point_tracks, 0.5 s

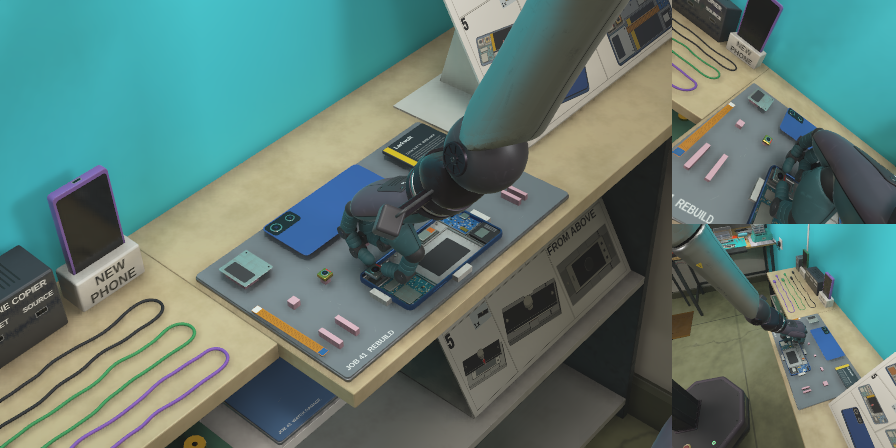R 47 50 1205, 1 77 64, -72 -44 54, 4, tips 18 33 106, 18 60 109, 6 43 69, -10 41 61, -21 40 55. Camera 834, -6 -76 -64
0: (379.8, 181.3, 1.127)
1: (386.8, 274.6, 1.198)
2: (370.1, 264.3, 1.211)
3: (0.018, 0.033, 0.106)
4: (0.018, 0.060, 0.109)
5: (0.006, 0.043, 0.069)
6: (-0.010, 0.041, 0.061)
7: (-0.021, 0.040, 0.055)

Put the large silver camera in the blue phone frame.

0: (380.5, 184.9, 1.132)
1: (384.3, 277.6, 1.202)
2: (370.0, 268.6, 1.214)
3: (0.018, 0.034, 0.105)
4: (0.019, 0.057, 0.107)
